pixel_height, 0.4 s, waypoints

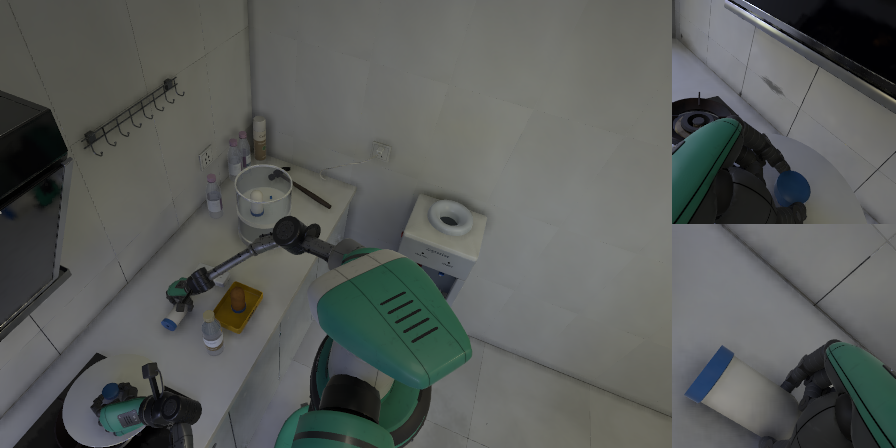R -396 1332 813, 1 100 0, -93 1 36, 28, tips 15 16 124, 15 74 125, 7 44 71, -10 40 63, -21 39 56. L -402 1020 386, -51 58 64, 78 1 62, 18, tips 15 -24 124, 15 -69 125, 6 -45 63, -10 -43 56, -22 -42 51. Base. Camera 1366, 8 73 68, 99 -11 0

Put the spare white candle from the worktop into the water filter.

R176304063500500500485t501508500i501493499m500500495r500500496l500500498 L111392346500500500485t502482495i502517495m500500500r500500500l501500500 B500500500
